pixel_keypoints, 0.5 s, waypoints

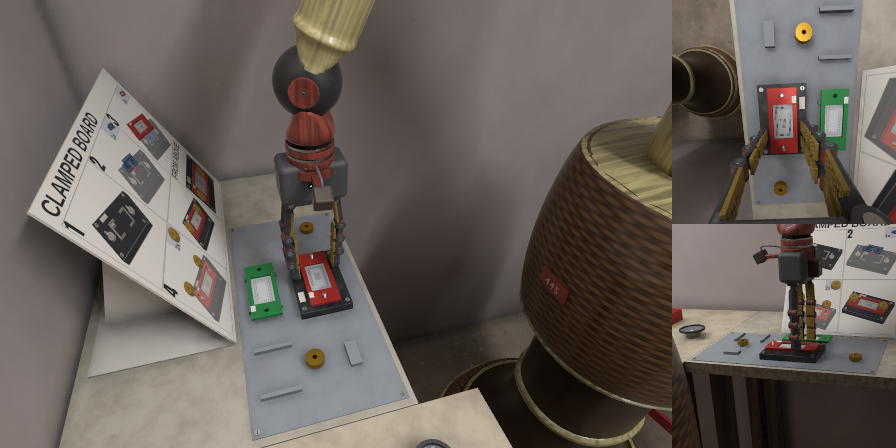R -34 53 646, 0 79 61, -96 16 -22, 54. Camera 492, 0 -78 -63

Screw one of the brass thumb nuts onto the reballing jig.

R474476389490561419464591389
